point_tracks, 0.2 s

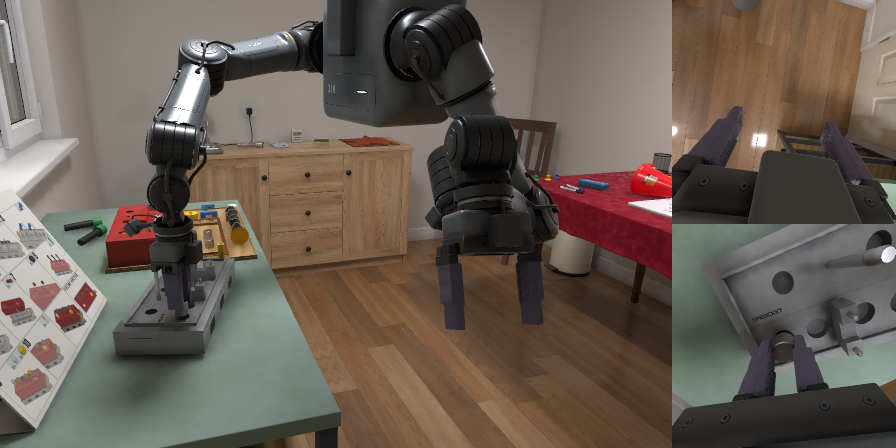R -290 140 947, -1 95 30, 14 -30 94, 25. L 185 108 595, 4 99 -15, -95 0 -30, 94. Base. Camera 511, 1 -95 -31
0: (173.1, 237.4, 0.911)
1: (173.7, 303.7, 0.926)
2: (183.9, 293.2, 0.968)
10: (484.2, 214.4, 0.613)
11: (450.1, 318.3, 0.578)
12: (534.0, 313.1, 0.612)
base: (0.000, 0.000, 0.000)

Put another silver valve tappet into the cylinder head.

0: (173.6, 241.5, 0.914)
1: (174.9, 306.8, 0.932)
2: (183.8, 297.6, 0.968)
10: (484.0, 214.4, 0.613)
11: (449.9, 318.3, 0.578)
12: (533.8, 313.1, 0.612)
